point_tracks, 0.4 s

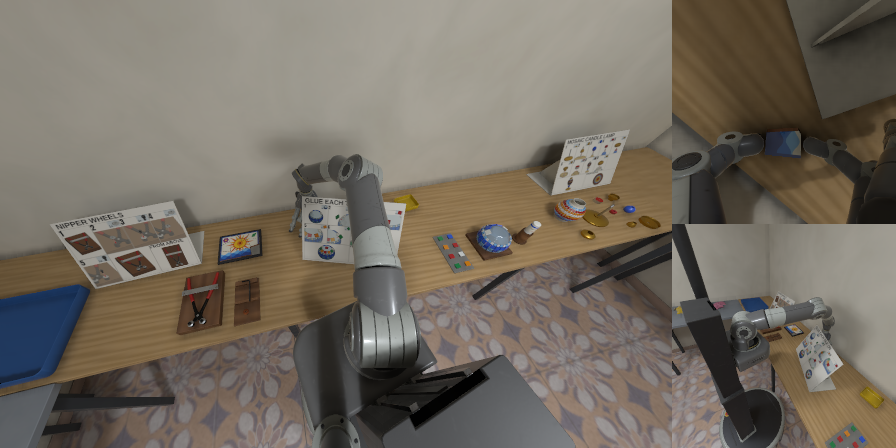R -137 -36 1175, 0 61 79, -50 69 -53, 47, tips 0 -37 158, 30 124 157, 0 34 161, -30 122 159. Base. Head -25 53. Camera 922, 0 -61 -79
0: (306.6, 200.3, 1.080)
1: (312.5, 211.8, 1.193)
2: (305.3, 220.5, 1.157)
3: (0.000, -0.037, 0.158)
4: (0.030, 0.124, 0.157)
5: (0.000, 0.034, 0.161)
6: (-0.030, 0.122, 0.159)
base: (0.000, 0.000, 0.000)
head: (-0.436, 0.917)

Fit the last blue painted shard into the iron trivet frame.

0: (306.7, 200.6, 1.081)
1: (312.1, 212.5, 1.192)
2: (305.8, 220.2, 1.161)
3: (0.000, -0.033, 0.158)
5: (0.000, 0.030, 0.161)
6: (-0.030, 0.125, 0.156)
head: (-0.434, 0.917)
